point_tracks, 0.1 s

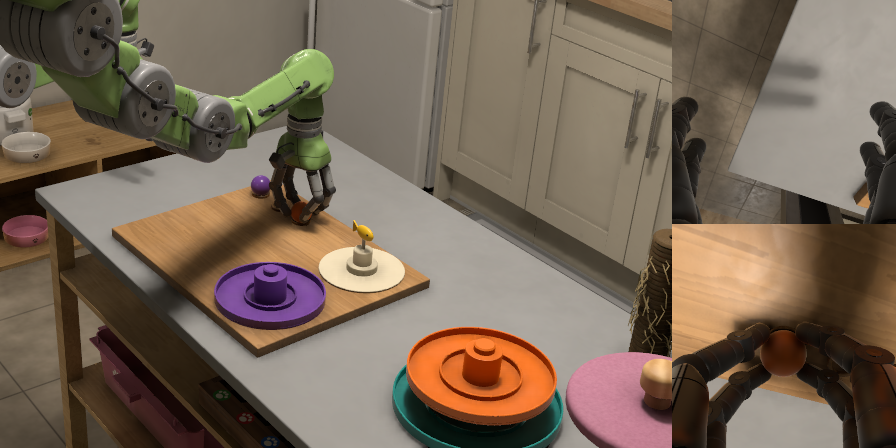R -62 -28 1990, -5 87 48, -85 -29 44, 19, tips 19 -18 147, 18 17 148, -18 18 148, -18 -19 147. L -402 -194 2120, -5 88 48, 87 28 -42, 126, tips 18 74 147, 18 -74 147, -18 -74 147, -18 74 147. Base. Camera 982, 5 -87 -48
0: (302.6, 145.8, 1.932)
1: (309.3, 210.2, 1.982)
2: (291.2, 204.0, 1.999)
3: (0.019, -0.018, 0.147)
4: (0.018, 0.017, 0.148)
5: (-0.018, 0.018, 0.148)
6: (-0.018, -0.019, 0.147)
10: (120.4, 60.6, 2.063)
11: (153.7, 130.0, 2.090)
12: (93.0, 111.4, 2.151)
13: (0.018, 0.074, 0.147)
14: (0.018, -0.074, 0.147)
15: (-0.018, -0.074, 0.147)
16: (-0.018, 0.074, 0.147)
base: (0.000, 0.000, 0.000)

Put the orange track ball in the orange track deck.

0: (302.6, 146.0, 1.933)
1: (305.1, 209.0, 1.986)
2: (295.2, 205.6, 1.995)
3: (0.019, -0.010, 0.144)
4: (0.018, 0.004, 0.143)
5: (-0.018, 0.006, 0.143)
6: (-0.018, -0.007, 0.142)
10: (120.5, 60.6, 2.063)
11: (153.8, 130.0, 2.090)
12: (93.1, 111.4, 2.151)
